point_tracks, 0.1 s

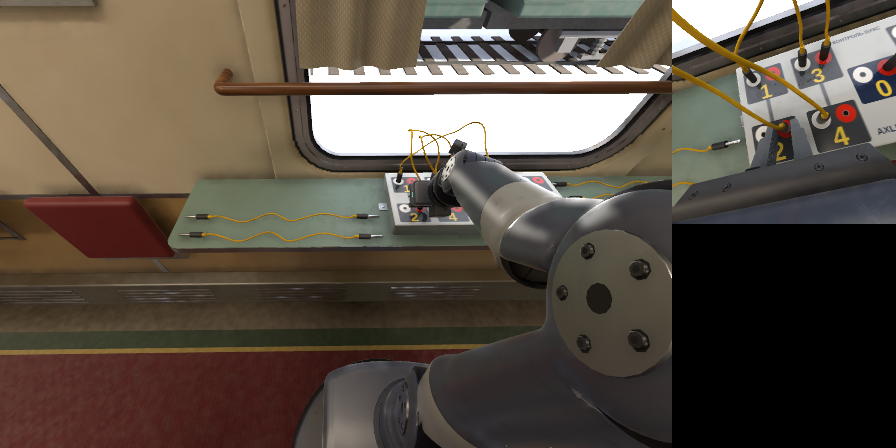R 204 -50 640, -1 9 100, 100 -1 1, 21. Base. Head 0 50. Camera 521, 0 -65 -76
0: (442.8, 190.6, 0.520)
1: (413.4, 201.6, 0.639)
2: (430.7, 201.4, 0.640)
base: (0.000, 0.000, 0.000)
head: (0.000, 0.865)

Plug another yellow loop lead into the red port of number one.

0: (443.6, 190.5, 0.518)
1: (412.5, 202.1, 0.637)
2: (432.9, 201.7, 0.637)
